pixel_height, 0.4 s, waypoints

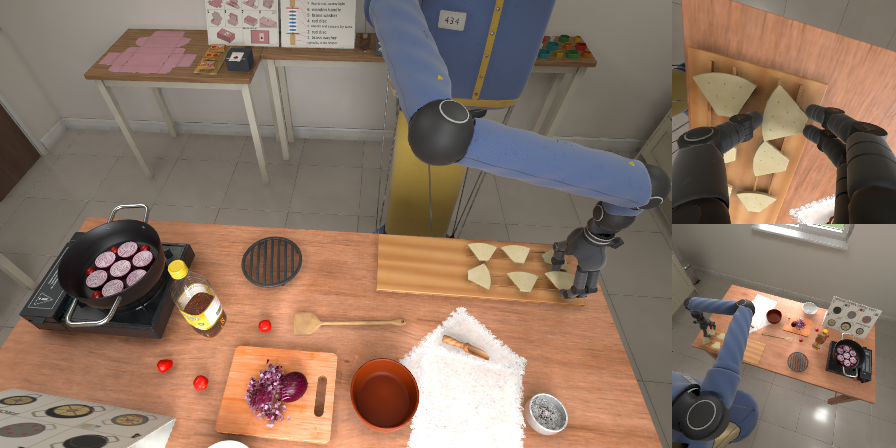R 592 918 561, 0 100 -1, 9 -1 -100, 55, tips 0 -40 177, 15 38 178, -15 38 178. Base. Camera 970, -2 77 64, 100 3 0

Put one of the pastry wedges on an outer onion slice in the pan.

R554271082501502499483t500505499i500496500m500496500 B500500501
